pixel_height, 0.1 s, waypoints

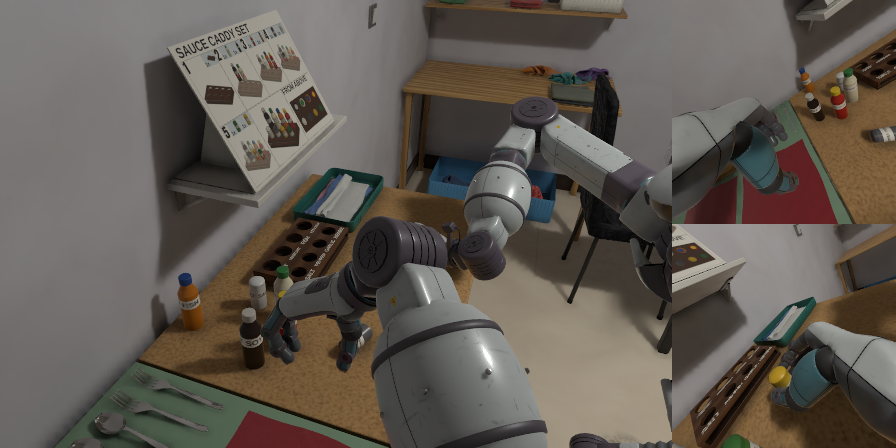R 116 714 997, -89 46 5, 5 -1 100, 29, tips 23 31 154, 30 81 154, 6 80 155. L -27 556 522, 0 100 0, 94 0 -35, 61, tips 21 -17 153, 30 -99 155, 6 -99 155. Base. Camera 768, 0 53 85, 100 0 0

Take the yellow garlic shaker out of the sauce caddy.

R382252053500500500487t500499500i501500500m501500500 L316351212t500500500i500500500m500500500 B500501500
